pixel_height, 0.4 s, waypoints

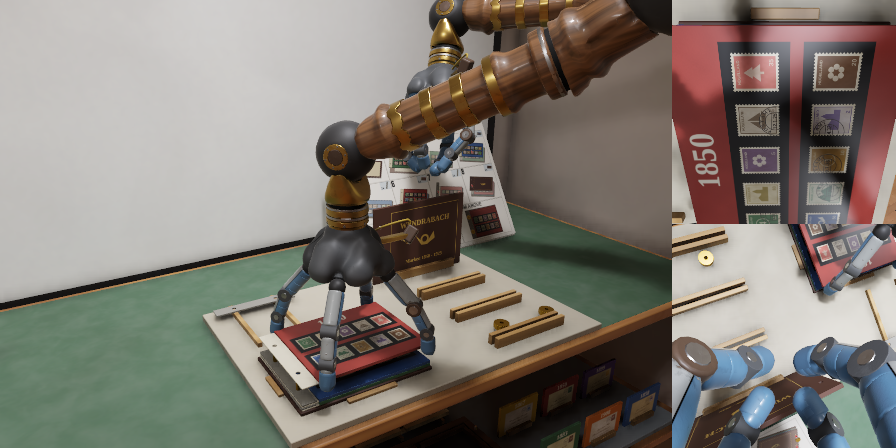R 166 248 1009, -17 88 -45, -83 12 55, 29, tips 0 -24 179, 23 0 179, 0 24 179, -24 0 179. L 12 449 749, 0 100 -1, 96 -1 -27, 195, tips 0 117 174, 116 0 175, 1 -115 175, -117 1 175. Base. Camera 506, -1 34 94, 100 2 0

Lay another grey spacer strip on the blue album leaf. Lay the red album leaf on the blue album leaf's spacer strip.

R430162257500501500501t500500499i500500500m501500500r499500500 L348343044500501501500t500491504i489506504m496509503r512498505 B500500500
